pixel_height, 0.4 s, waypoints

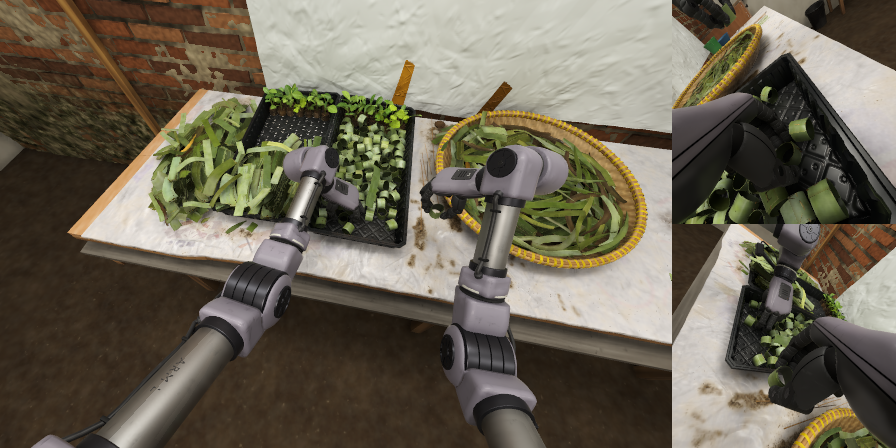R 237 548 351, 0 100 0, -81 0 59, 23, tips 15 26 124, 22 64 125, 5 65 125, -12 42 59, -27 39 54. L 23 687 414, 0 100 0, -99 0 12, 33, tips 15 -22 124, 23 -70 125, 5 -70 125, -12 -42 59, -27 -39 54. Base. Head 11 60. Camera 711, 0 87 50, 100 0 0

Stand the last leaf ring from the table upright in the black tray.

R434209163500500500485t499505500i500498500m500499499r500500500l500500501 L343215034500500500501t500501500i500498500m500500500r500502507l500502505 B500500500
